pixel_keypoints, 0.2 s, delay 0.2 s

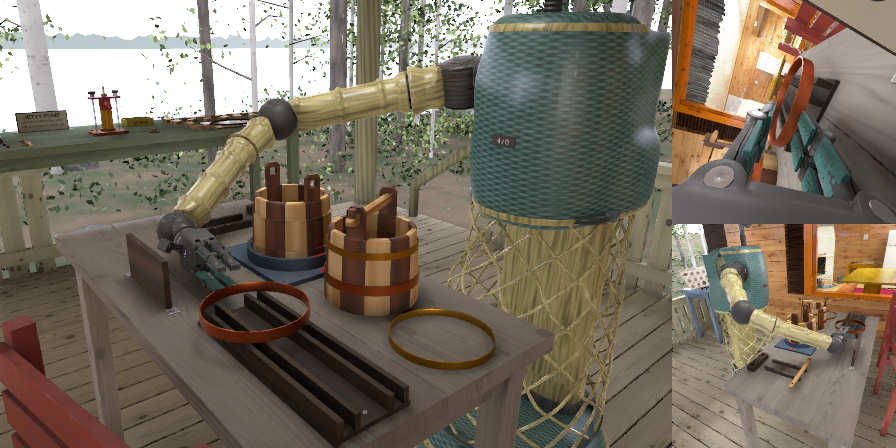R -217 100 1043, 60 36 -71, -14 92 35, 32. Base. Camera 1271, 1 -95 -32

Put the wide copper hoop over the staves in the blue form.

R362550504385561500387598499 B500500500
